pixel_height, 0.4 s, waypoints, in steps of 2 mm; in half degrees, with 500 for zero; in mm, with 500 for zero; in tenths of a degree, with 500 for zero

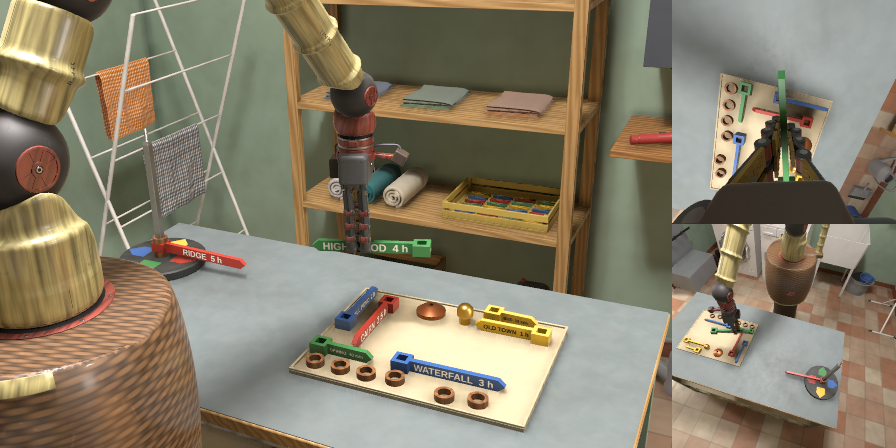R 19 612 1356, 1 100 0, 18 0 98, 9. Base. Camera 1619, -2 39 92, 100 4 0

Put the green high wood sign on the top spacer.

R291198536499456501491 B500500500
